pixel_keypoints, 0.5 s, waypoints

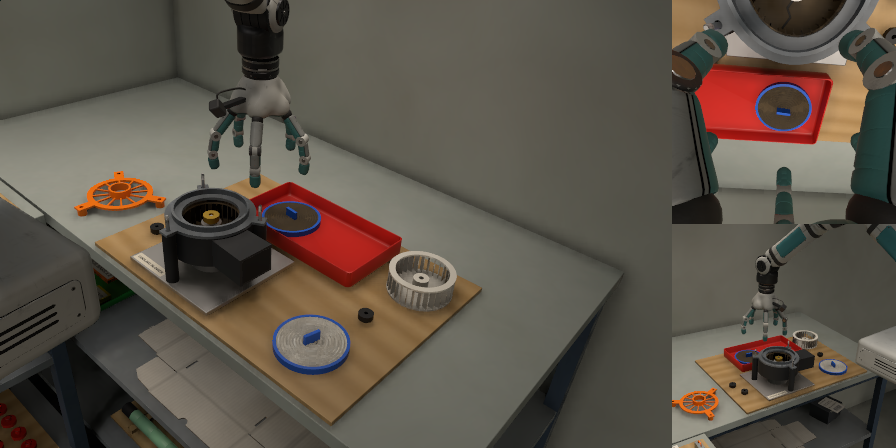R -132 -116 1039, -7 84 53, 0 -53 84, 144, tips 0 -80 147, 75 -25 147, 47 65 147, -47 65 147, -75 -25 147. Base. Camera 652, 7 -84 -53

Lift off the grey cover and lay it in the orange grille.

R370335431339470436405411435t500500500i500500500m501501500r500500500l500500500 B500500500
